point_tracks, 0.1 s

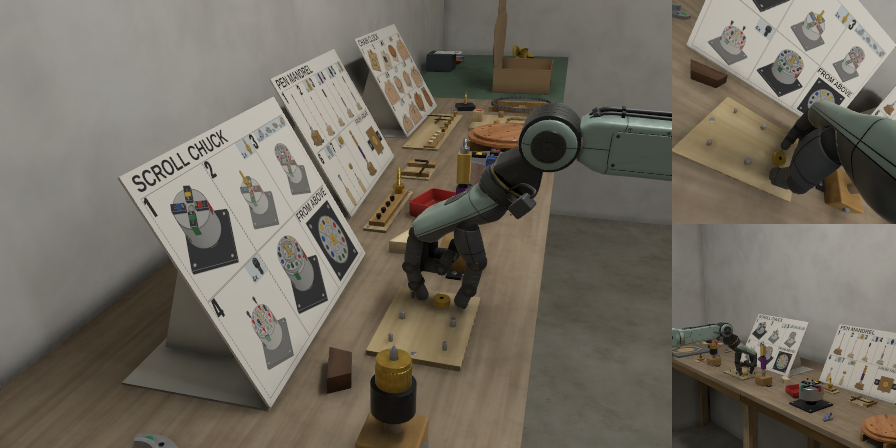R 149 96 908, 3 92 38, -90 -14 41, 21, tips 19 28 148, 20 85 150, 8 52 89, -13 49 79. Base. Camera 468, -2 -92 -38
0: (443.9, 211.9, 0.862)
1: (455.0, 294.1, 0.900)
2: (426.9, 288.7, 0.916)
3: (0.019, 0.028, 0.148)
4: (0.020, 0.085, 0.150)
5: (0.008, 0.052, 0.089)
6: (-0.013, 0.049, 0.079)
base: (0.000, 0.000, 0.000)

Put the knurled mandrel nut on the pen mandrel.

0: (444.3, 213.3, 0.863)
1: (455.1, 295.3, 0.900)
2: (427.2, 289.9, 0.917)
4: (0.020, 0.084, 0.149)
5: (0.008, 0.053, 0.089)
